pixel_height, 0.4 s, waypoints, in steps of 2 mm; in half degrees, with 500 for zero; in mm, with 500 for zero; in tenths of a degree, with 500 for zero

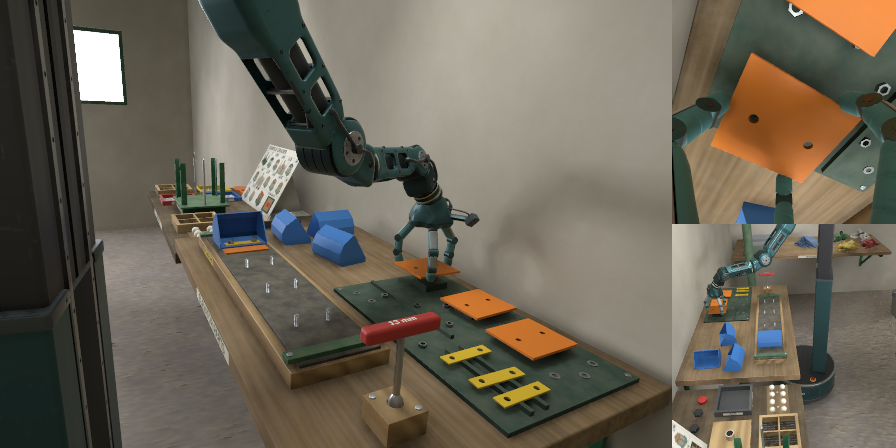R 219 330 920, 1 100 0, -89 1 -46, 111, tips 0 -63 154, 56 32 153, -56 32 153. Base. Camera 1242, 1 26 97, 100 -4 0

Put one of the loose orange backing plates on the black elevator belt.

R386240479500500500485t500507500i480490500m520490500
